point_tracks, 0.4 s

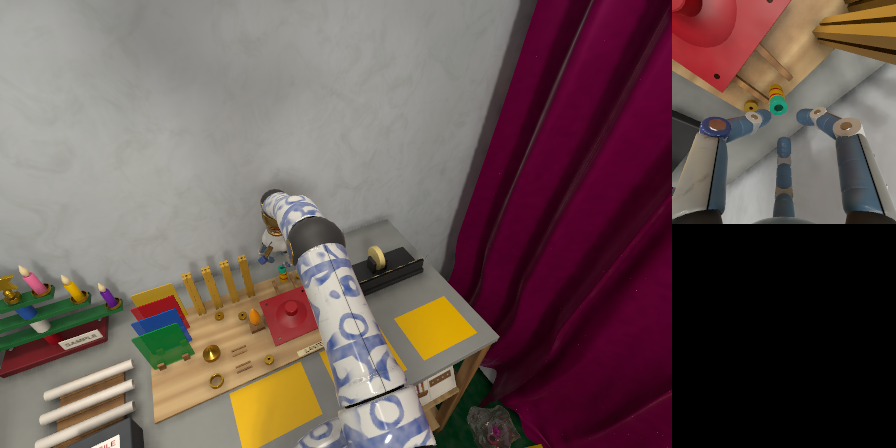R -174 107 1032, -8 63 77, -64 -63 44, 35, tips 0 -26 146, 22 13 147, -22 13 146. Base. Camera 858, 0 -76 -65
0: (277.1, 234.0, 0.939)
1: (284.1, 263.3, 1.020)
2: (274.2, 251.5, 1.044)
3: (0.000, -0.026, 0.146)
4: (0.022, 0.013, 0.147)
5: (-0.022, 0.013, 0.146)
base: (0.000, 0.000, 0.000)

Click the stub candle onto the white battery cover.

0: (278.2, 237.2, 0.947)
1: (284.8, 265.8, 1.028)
2: (275.0, 253.9, 1.052)
